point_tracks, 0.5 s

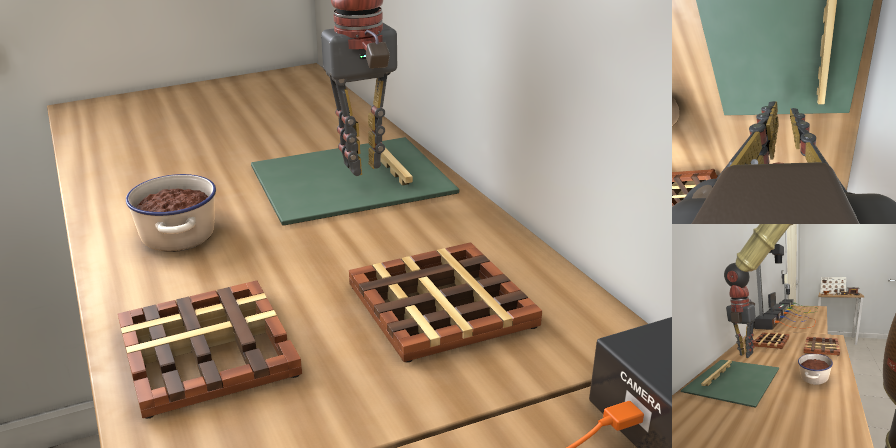R 39 -97 1120, 5 88 47, 95 -19 25, 20. Base. Camera 524, -5 -88 -47
0: (359.3, 71.8, 1.064)
1: (349.0, 156.6, 1.115)
2: (375.6, 152.0, 1.125)
base: (0.000, 0.000, 0.000)

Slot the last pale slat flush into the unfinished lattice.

0: (383.8, 54.7, 1.152)
1: (373.4, 133.9, 1.204)
2: (398.0, 129.8, 1.213)
